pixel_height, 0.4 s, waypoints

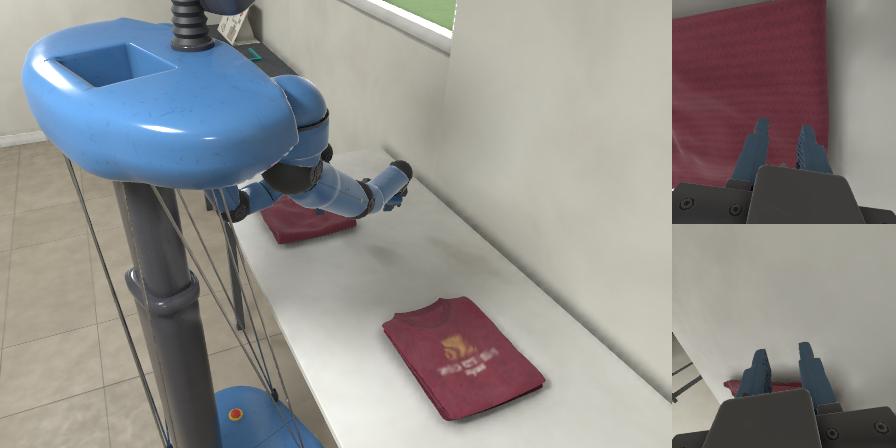R 186 953 1524, -7 82 56, 10 57 -82, 30. L -40 959 1501, -2 99 16, 12 16 -98, 30. Base. Camera 1050, 1 56 83, 100 -2 0

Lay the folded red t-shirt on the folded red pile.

R385202095499500500500 L318206089499500500500
